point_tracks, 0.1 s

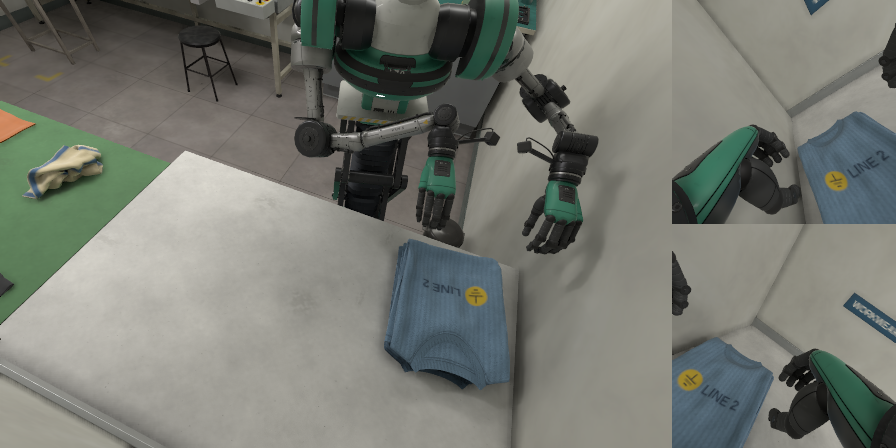R 237 -15 734, -3 80 61, -20 59 -78, 41, tips 15 19 124, 21 75 125, 4 75 125, -12 75 121, -28 77 109. L 445 34 715, -19 77 61, 20 -58 79, 41, tips 15 -19 124, 21 -74 125, 4 -75 126, -13 -75 121, -28 -77 109. Base. Camera 856, 7 -58 -81
0: (448.3, 170.8, 0.661)
1: (435.1, 209.4, 0.758)
2: (436.4, 224.2, 0.710)
3: (0.015, 0.019, 0.124)
4: (0.021, 0.075, 0.125)
5: (0.004, 0.075, 0.125)
6: (-0.012, 0.075, 0.121)
7: (-0.028, 0.077, 0.109)
10: (562.8, 194.8, 0.642)
11: (525.7, 229.9, 0.739)
12: (533.5, 246.4, 0.691)
13: (0.015, -0.019, 0.124)
14: (0.021, -0.074, 0.125)
15: (0.004, -0.075, 0.126)
16: (-0.013, -0.075, 0.121)
17: (-0.028, -0.077, 0.109)
base: (0.000, 0.000, 0.000)

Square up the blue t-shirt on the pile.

0: (448.7, 171.4, 0.656)
1: (435.4, 210.3, 0.753)
2: (436.7, 225.2, 0.705)
3: (0.014, 0.019, 0.124)
4: (0.021, 0.076, 0.125)
6: (-0.013, 0.075, 0.121)
7: (-0.027, 0.077, 0.109)
10: (564.1, 195.4, 0.636)
11: (526.6, 230.6, 0.734)
12: (534.5, 247.4, 0.686)
13: (0.015, -0.018, 0.125)
14: (0.021, -0.075, 0.126)
